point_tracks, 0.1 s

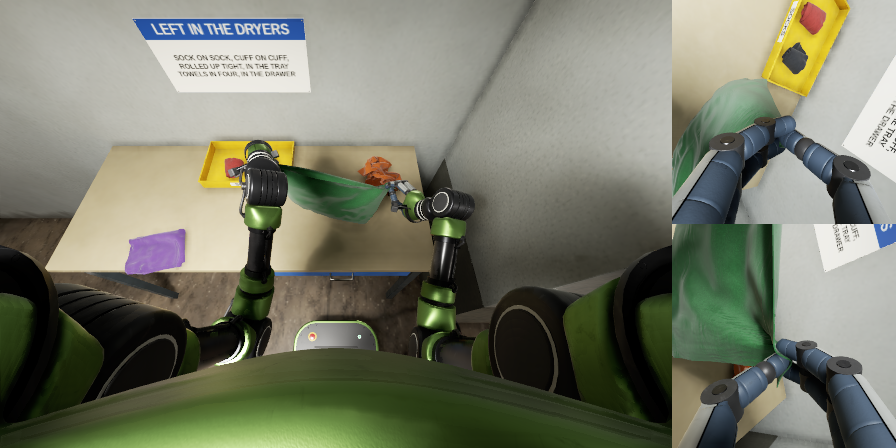R 179 -117 787, -41 -57 71, 11 -80 -59, 0, tips 0 -2 145, 12 2 147, -12 3 147. L -195 -177 704, -12 -17 98, -33 -92 -20, 0, tips 0 4 145, 12 1 146, -12 -5 148. Base. Head 0 63. Camera 1784, 0 -45 -89
0: (414.5, 206.2, 0.702)
1: (389.8, 189.5, 0.793)
2: (391.3, 184.0, 0.781)
3: (0.000, -0.002, 0.145)
4: (0.012, 0.002, 0.147)
5: (-0.012, 0.003, 0.147)
10: (260.4, 158.0, 0.587)
11: (266.3, 158.3, 0.702)
12: (269.0, 165.0, 0.706)
13: (0.000, 0.004, 0.145)
14: (0.012, 0.001, 0.146)
15: (-0.012, -0.005, 0.148)
base: (0.000, 0.000, 0.000)
head: (0.000, 1.100)

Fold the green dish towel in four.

0: (420.5, 205.8, 0.670)
1: (396.8, 185.1, 0.757)
2: (397.9, 179.7, 0.744)
3: (0.000, 0.021, 0.131)
4: (0.012, -0.016, 0.137)
5: (-0.012, -0.016, 0.137)
10: (264.3, 172.3, 0.603)
11: (266.7, 169.7, 0.717)
12: (269.1, 176.3, 0.721)
13: (0.000, -0.019, 0.132)
14: (0.012, 0.017, 0.137)
15: (-0.012, 0.018, 0.136)
head: (0.001, 1.099)
